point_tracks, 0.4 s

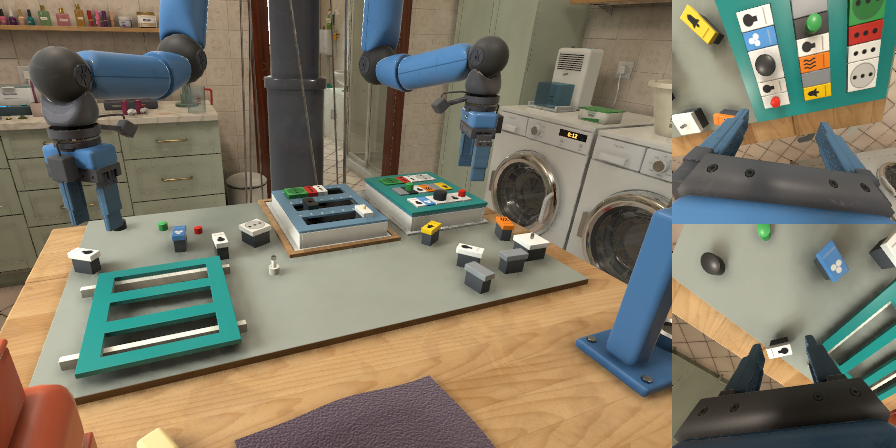R -393 -9 696, -2 91 42, 96 13 -26, 58. L 291 -122 917, -2 91 42, 3 -42 91, 94. Base. Camera 386, 2 -91 -41
0: (77.9, 145.4, 0.646)
1: (76.4, 214.4, 0.706)
2: (114.9, 220.7, 0.686)
10: (478.7, 109.9, 0.867)
11: (463.4, 159.2, 0.969)
12: (477.0, 174.8, 0.865)
base: (0.000, 0.000, 0.000)

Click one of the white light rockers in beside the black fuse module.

0: (61.9, 160.8, 0.639)
1: (60.0, 229.8, 0.697)
2: (100.7, 235.4, 0.681)
